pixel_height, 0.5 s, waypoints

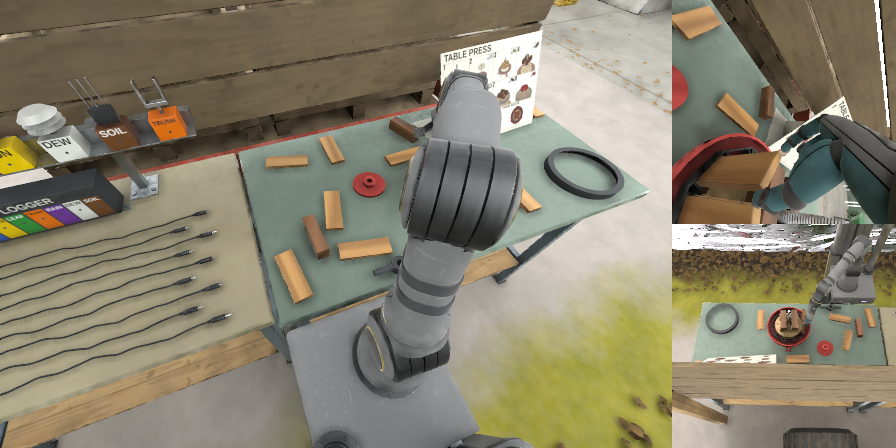R 262 431 558, 33 94 3, -5 -1 100, 36, tips 13 6 105, 12 71 106, 5 38 53. Base. Camera 638, 0 82 57, 100 0 0

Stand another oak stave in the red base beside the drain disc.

R415127183501484491499t500501500i500500500m500499507 B500500500
